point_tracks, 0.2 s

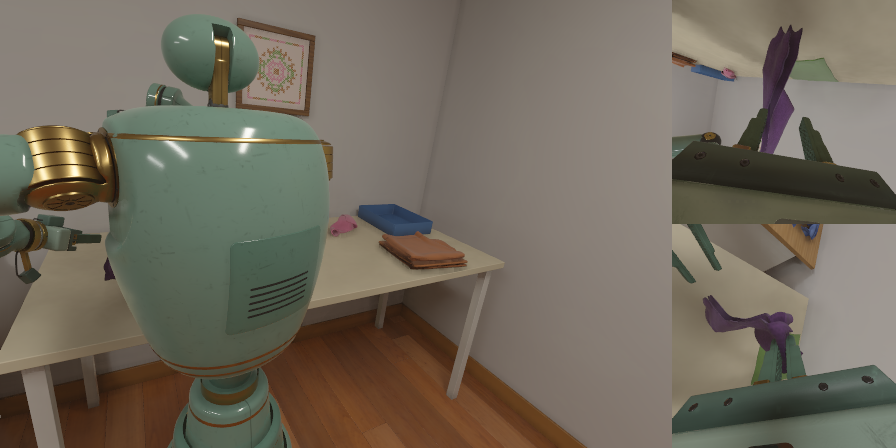R -541 -172 899, -69 53 49, -57 -82 9, 8. L -613 31 837, 15 5 99, -97 -17 16, 45. Base. Camera 564, 11 -94 -31
0: (148.8, 127.4, 0.840)
1: (132.4, 162.1, 0.898)
2: (127.0, 153.6, 0.901)
10: (35.0, 234.8, 0.718)
11: (73.5, 233.2, 0.842)
12: (96.3, 238.0, 0.831)
base: (0.000, 0.000, 0.000)

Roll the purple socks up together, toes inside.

0: (149.4, 119.4, 0.826)
1: (130.0, 152.8, 0.883)
2: (125.0, 145.0, 0.884)
10: (34.9, 234.8, 0.718)
11: (73.5, 233.2, 0.842)
12: (96.2, 238.0, 0.831)
